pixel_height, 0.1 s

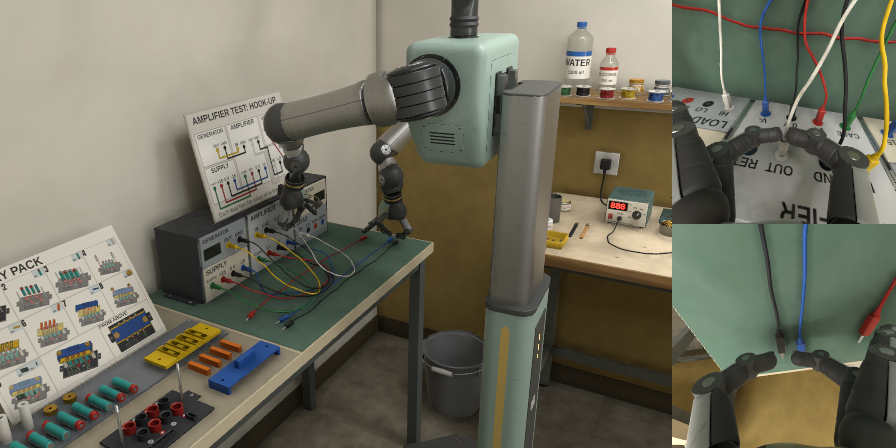R 170 785 1914, 6 97 25, -85 -8 52, 14, tips 0 -17 129, 23 100 131, 0 15 130, -23 100 131. L -159 697 1801, -14 96 24, -51 13 -85, 3, tips 0 11 129, 23 -102 130, 0 -9 131, -23 -102 130. Base. Camera 815, -1 36 93, 100 3 0

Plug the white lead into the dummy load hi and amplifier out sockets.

R393236030500500500501t500501500i500503497m500499500r500503498 L289226118500500500497t500497500i500499500m500505500r500499499 B500500500
